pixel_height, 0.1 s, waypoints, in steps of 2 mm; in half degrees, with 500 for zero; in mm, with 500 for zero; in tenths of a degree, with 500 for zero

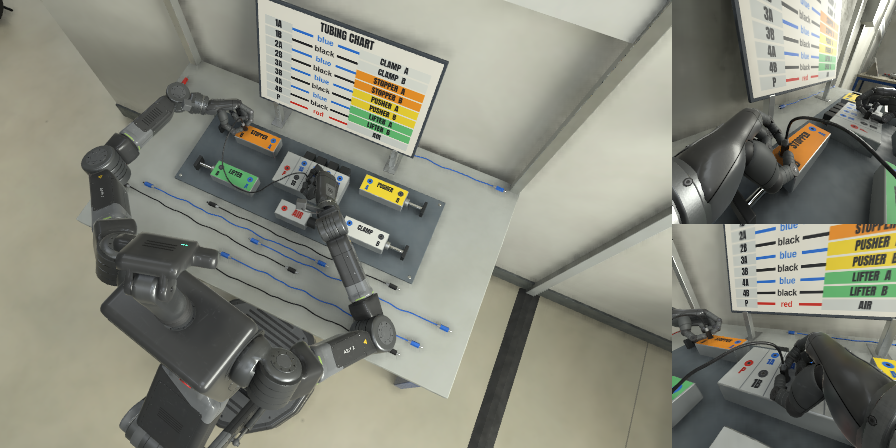R -82 1214 606, -55 69 47, 40 -28 87, 4, tips 22 33 106, 18 58 108, 6 45 62, -10 43 56, -22 42 51. L -277 1221 788, 56 65 -51, -79 25 -55, 5, tips 22 -32 106, 19 -59 107, 6 -45 62, -10 -43 55, -22 -42 50. Base. Camera 2094, 0 93 36, 100 0 0

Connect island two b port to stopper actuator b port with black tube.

R306179439500500501508t498493501i499509500m500499504r500498504l501498502 L246129436500500501508t498507500i499493500m500501504r500501504l501501503 B500500500
